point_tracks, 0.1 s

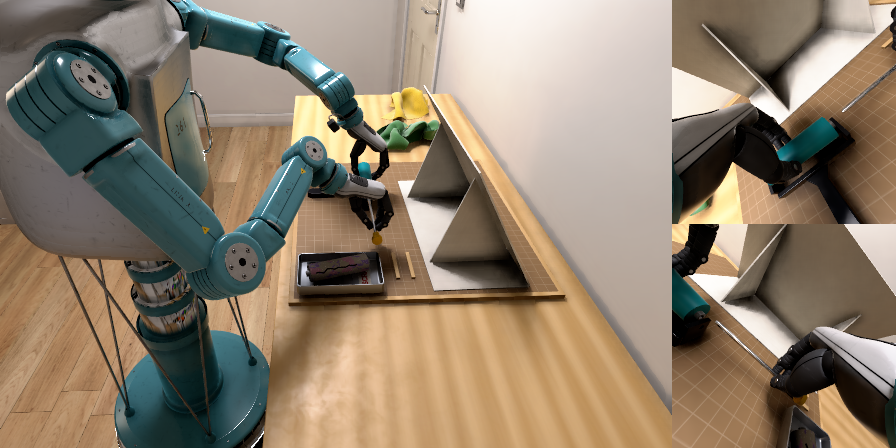R 82 -2 971, 21 79 57, 97 -21 -7, 1, tips 16 39 124, 22 55 126, 4 55 125. L 77 -127 1143, -14 83 54, -99 -10 -10, 29, tips 15 -24 124, 21 -68 125, 4 -68 125. Camera 638, 0 -81 -59
0: (363.0, 174.9, 0.902)
1: (367.9, 223.2, 0.971)
2: (377.6, 221.1, 0.970)
3: (0.016, 0.039, 0.124)
4: (0.022, 0.055, 0.126)
5: (0.004, 0.055, 0.125)
10: (373.7, 128.9, 1.078)
11: (355.7, 172.3, 1.140)
12: (374.4, 174.4, 1.145)
13: (0.015, -0.024, 0.124)
14: (0.021, -0.068, 0.125)
15: (0.004, -0.068, 0.125)

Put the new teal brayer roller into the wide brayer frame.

0: (361.7, 177.1, 0.911)
1: (367.0, 225.0, 0.980)
2: (376.1, 223.1, 0.978)
3: (0.017, 0.051, 0.120)
4: (0.021, 0.048, 0.123)
5: (0.005, 0.051, 0.123)
10: (373.6, 131.2, 1.081)
11: (358.5, 174.7, 1.144)
12: (371.5, 176.2, 1.147)
13: (0.017, -0.046, 0.118)
14: (0.020, -0.055, 0.122)
15: (0.005, -0.061, 0.123)
